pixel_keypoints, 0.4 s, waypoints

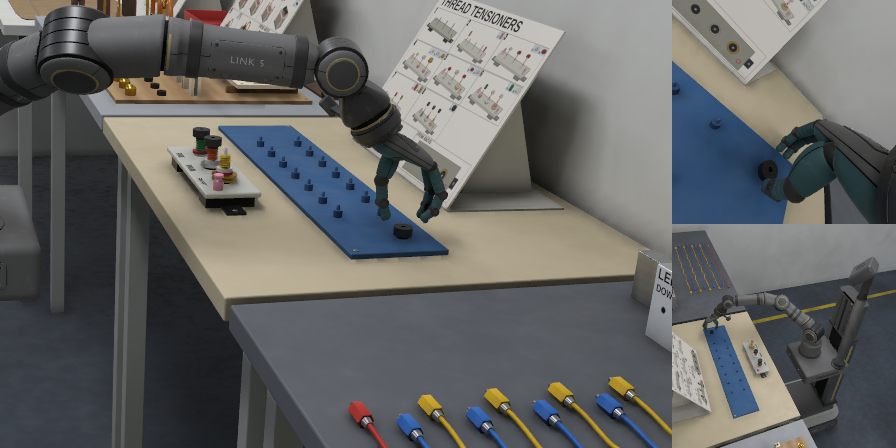R 89 -15 1451, -8 95 31, 97 0 25, 38, tips 12 15 104, 20 64 105, 6 65 105. Base. Camera 470, 8 -95 -31

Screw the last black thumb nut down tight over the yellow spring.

R575369504548503505583503503t500505500i500496500m500495500 B500500500
